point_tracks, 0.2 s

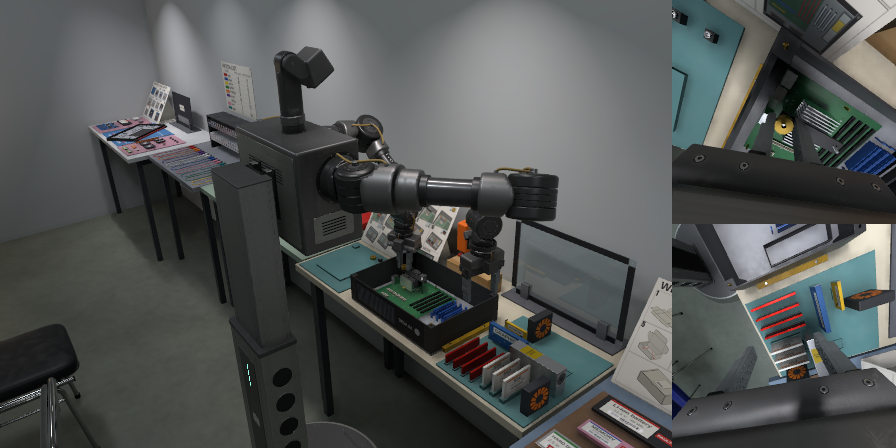R 387 182 1506, 7 91 42, 90 -24 37, 80. L 240 144 1966, 7 90 42, 78 21 -59, 24. Base. Camera 1054, -7 -91 -42
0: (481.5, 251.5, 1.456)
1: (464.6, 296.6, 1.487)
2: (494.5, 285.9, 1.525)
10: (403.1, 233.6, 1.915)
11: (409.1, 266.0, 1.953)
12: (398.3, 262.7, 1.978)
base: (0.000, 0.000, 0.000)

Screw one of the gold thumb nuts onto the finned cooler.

0: (481.5, 251.5, 1.456)
1: (464.7, 296.6, 1.487)
2: (494.5, 285.9, 1.525)
10: (403.2, 233.6, 1.915)
11: (412.3, 264.5, 1.961)
12: (395.3, 264.2, 1.970)
